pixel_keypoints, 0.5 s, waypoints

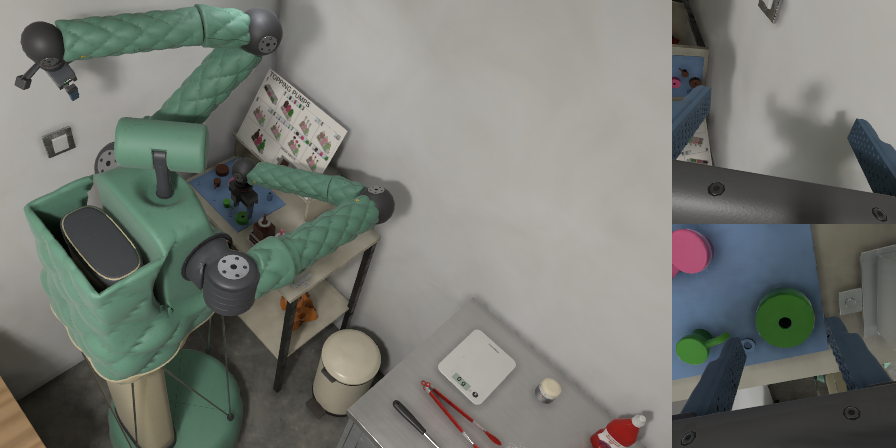R -344 -53 2140, -15 63 76, 68 62 -38, 65. L -687 -365 1433, -31 10 95, -60 -79 -11, 110. Base. Camera 1713, 15 -63 -76

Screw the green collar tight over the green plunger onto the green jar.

R407455513 L216252500 B500500500
